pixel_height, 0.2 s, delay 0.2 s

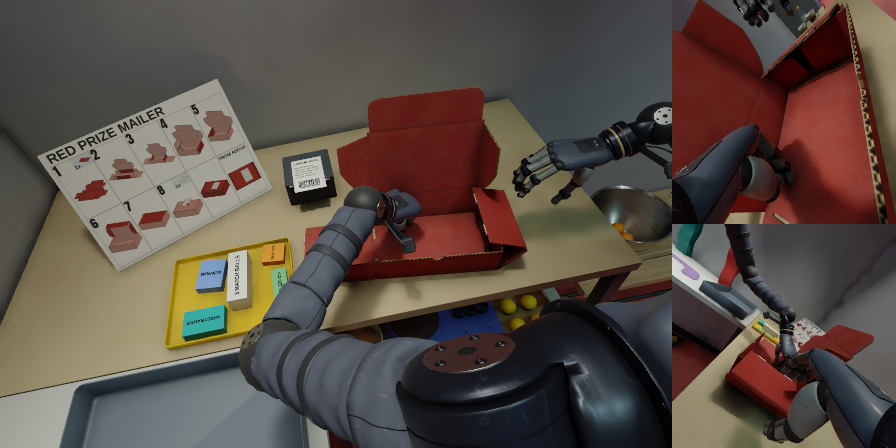R 324 618 575, -46 89 -3, -88 -46 -6, 71, tips 15 4 124, 21 90 125, 4 90 125, -13 91 122, -27 86 110. L 55 724 602, -9 97 21, -80 6 -60, 0, tips 8 -40 122, 19 -34 119, 4 -51 125, -13 -47 121, -27 -47 108. Base. Camera 739, -10 75 66, 99 13 0

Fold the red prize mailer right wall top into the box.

R528196115500500499501t500500500i500499499m500500500r500500500l500506499 L401235000498500500500t510471487i499505497m500510495r501504498l500500501 B500500500
